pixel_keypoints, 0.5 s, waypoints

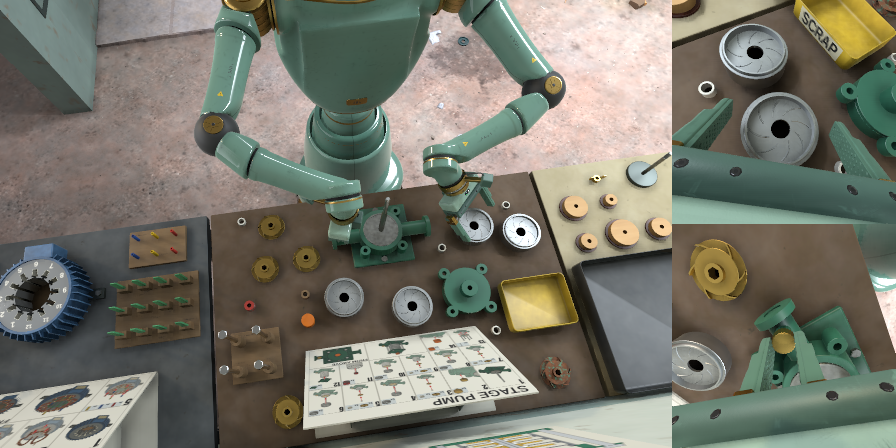R 17 19 1065, 1 36 93, 19 -91 35, 24. L 363 -11 1087, 58 64 50, -60 75 -27, 110. Base. Camera 1078, -2 -36 -93

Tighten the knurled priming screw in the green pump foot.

R506482501502512507509508494 L619444500 B500500500
